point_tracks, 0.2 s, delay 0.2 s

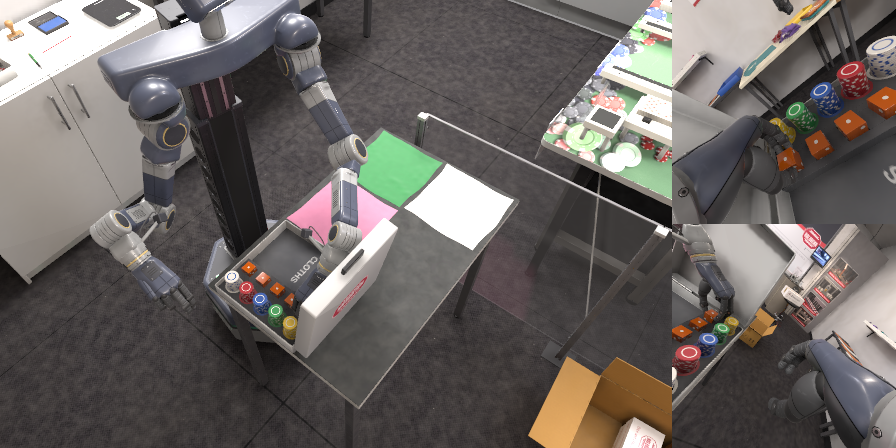R -373 188 1248, 22 71 67, 73 34 -59, 45, tips 15 16 125, 24 77 126, 7 77 126, -10 40 66, -21 39 59. L -77 227 1372, -8 68 73, 63 -53 57, 25, tips 15 -25 124, 24 -65 126, 6 -66 125, -11 -43 56, -22 -42 51. Base. Camera 1284, -2 -60 -80
0: (158.8, 268.4, 1.167)
1: (173.6, 295.0, 1.267)
2: (188.5, 306.6, 1.228)
3: (0.015, 0.016, 0.125)
4: (0.024, 0.077, 0.126)
5: (0.007, 0.077, 0.126)
6: (-0.010, 0.040, 0.066)
7: (-0.021, 0.039, 0.059)
10: (307.8, 281.2, 1.285)
11: (311.5, 303.1, 1.385)
12: (300.3, 313.8, 1.359)
13: (0.015, -0.025, 0.124)
14: (0.024, -0.065, 0.126)
15: (0.006, -0.066, 0.125)
16: (-0.011, -0.043, 0.056)
17: (-0.022, -0.042, 0.051)
base: (0.000, 0.000, 0.000)

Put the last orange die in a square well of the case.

5: (0.007, 0.077, 0.125)
10: (308.0, 282.2, 1.288)
11: (309.9, 305.7, 1.384)
12: (302.4, 312.8, 1.366)
13: (0.016, -0.041, 0.120)
14: (0.023, -0.057, 0.123)
15: (0.006, -0.060, 0.123)
17: (-0.022, -0.042, 0.052)
